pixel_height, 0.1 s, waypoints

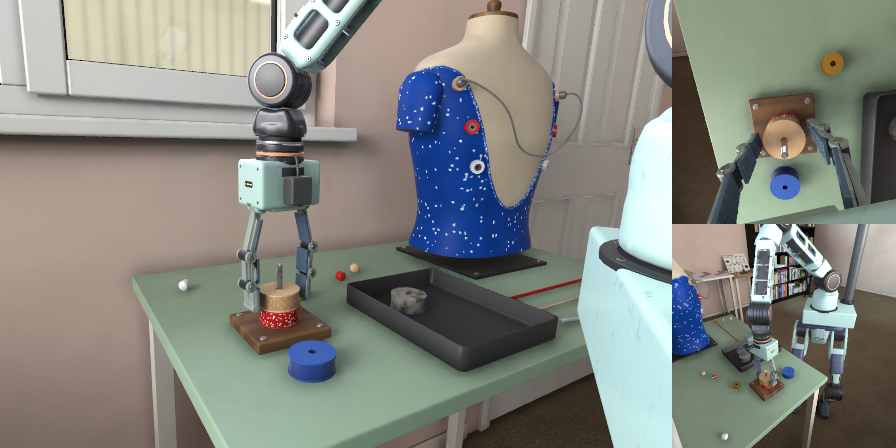R -72 224 601, 0 100 0, 75 0 66, 73. Base. Camera 286, 1 21 98, 100 -4 0

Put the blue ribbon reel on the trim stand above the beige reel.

R278288063499500500507 B500500500
